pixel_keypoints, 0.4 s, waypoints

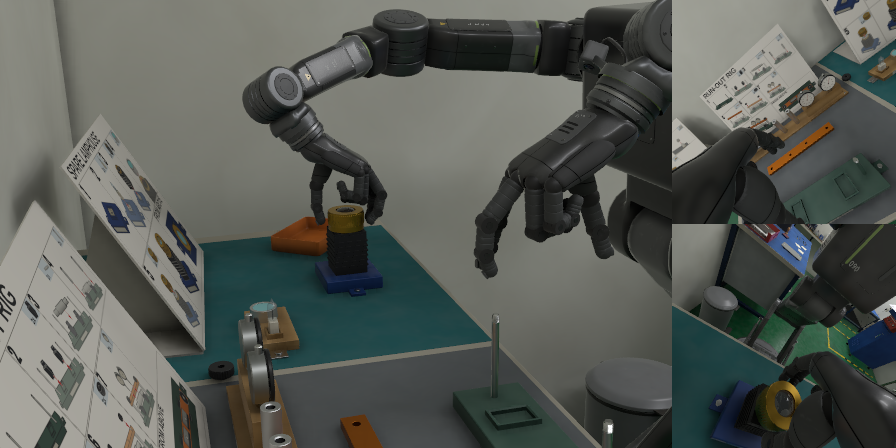R 15 -14 1297, 3 96 29, 100 -5 6, 63, tips 15 8 124, 24 85 126, 6 86 126, -10 41 66, -21 40 60. L 196 28 769, 4 96 29, 98 -10 19, 96, tips 15 12 123, 23 -106 124, 6 -106 125, -10 -40 66, -21 -39 60. Base. Camera 471, -4 -96 -29

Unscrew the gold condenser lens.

R505374500492478523525492477t500503500i500498500m500497500l500500500 L712353500t500500500i500500500m500500500r499499501l500500500 B500500500
